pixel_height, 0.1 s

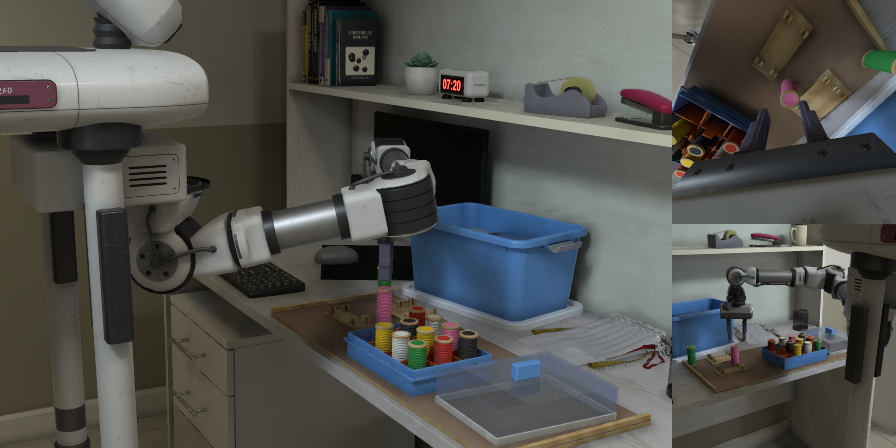R 102 462 1678, 1 100 0, 15 0 99, 41. Base. Camera 579, 0 22 98, 100 -1 0

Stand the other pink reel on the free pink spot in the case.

R384274107501500500500 B500500500
